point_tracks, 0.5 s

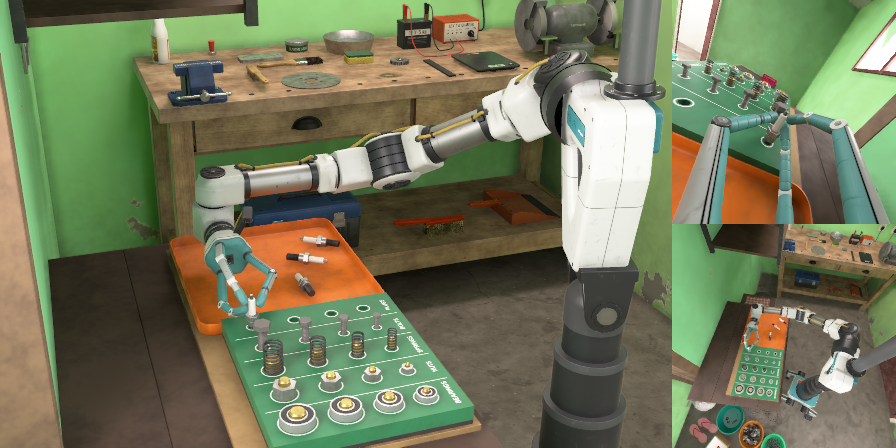R -144 130 1488, 31 48 -82, -95 14 -28, 12, tips 0 -17 200, 7 7 198, -7 7 198. Base. Camera 825, -1 -91 -41
0: (231.5, 264.6, 1.587)
1: (256.6, 300.8, 1.493)
2: (237.7, 303.9, 1.484)
3: (0.000, -0.017, 0.200)
4: (0.007, 0.007, 0.198)
5: (-0.007, 0.007, 0.198)
base: (0.000, 0.000, 0.000)

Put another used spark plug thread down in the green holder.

0: (231.5, 264.6, 1.587)
1: (261.1, 300.0, 1.495)
2: (233.2, 304.6, 1.482)
3: (0.000, -0.021, 0.200)
4: (0.017, 0.010, 0.199)
5: (-0.017, 0.010, 0.199)
